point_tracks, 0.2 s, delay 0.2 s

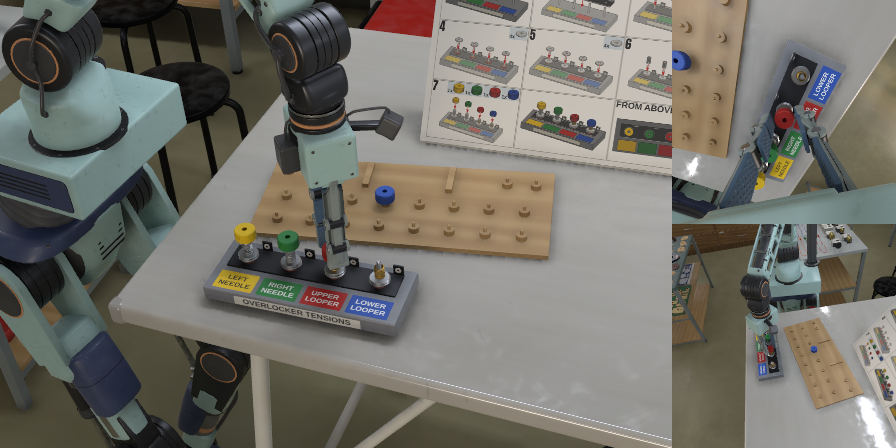R -5 22 1224, 8 77 64, 30 59 -75, 33. Base. Camera 870, -8 -77 -63
0: (322.0, 162.5, 1.147)
1: (324.3, 227.9, 1.244)
2: (337.2, 253.9, 1.204)
base: (0.000, 0.000, 0.000)

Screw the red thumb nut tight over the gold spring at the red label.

0: (323.7, 162.2, 1.148)
1: (312.5, 236.3, 1.233)
2: (351.6, 245.5, 1.214)
